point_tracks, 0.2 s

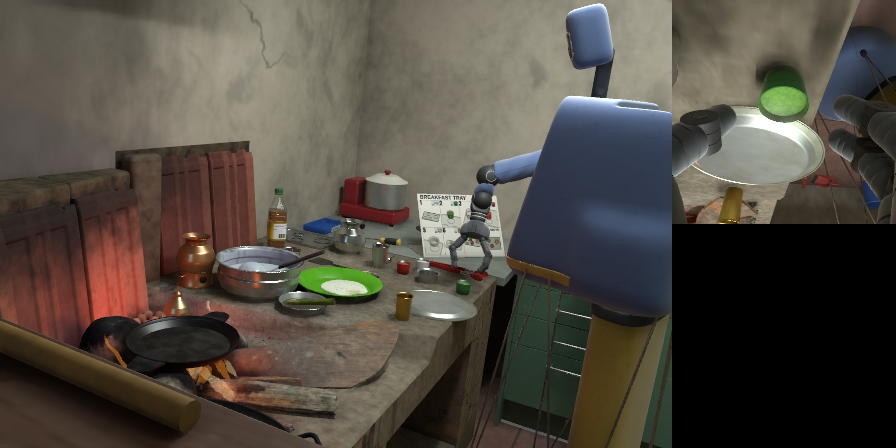R 503 159 2303, -24 96 -16, 91 17 -38, 77, tips 0 -51 176, 15 49 178, -15 49 178. Base. Camera 748, 8 -97 -23
0: (473.3, 234.5, 2.322)
1: (454.3, 262.2, 2.322)
2: (479.6, 267.1, 2.285)
3: (0.000, -0.051, 0.176)
4: (0.015, 0.049, 0.178)
5: (-0.015, 0.049, 0.178)
base: (0.000, 0.000, 0.000)

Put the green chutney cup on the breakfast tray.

0: (471.6, 244.0, 2.317)
1: (452.5, 271.7, 2.317)
2: (478.0, 276.9, 2.279)
3: (0.000, -0.050, 0.177)
5: (-0.015, 0.050, 0.178)
